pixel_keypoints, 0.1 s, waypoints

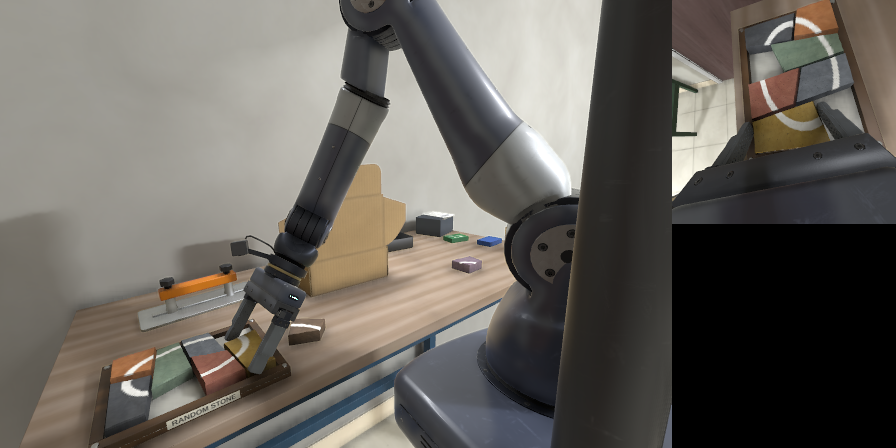R -145 197 488, -44 88 -19, -61 -13 78, 94. Base. Camera 322, -5 -98 -21

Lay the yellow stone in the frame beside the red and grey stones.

R444580498424711490395658506 B500500500
